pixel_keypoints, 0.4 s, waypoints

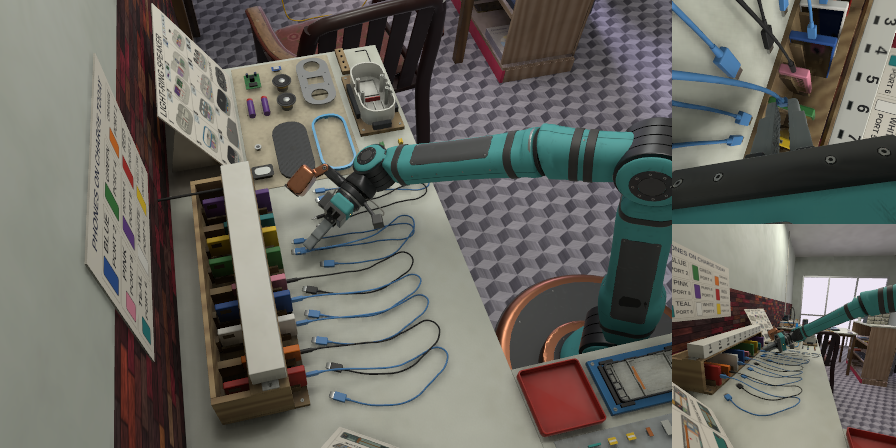R -57 43 1281, -66 75 -9, 0 -12 -99, 11. Camera 1964, -3 -59 -81

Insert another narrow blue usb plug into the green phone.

R498475517465537496462530507
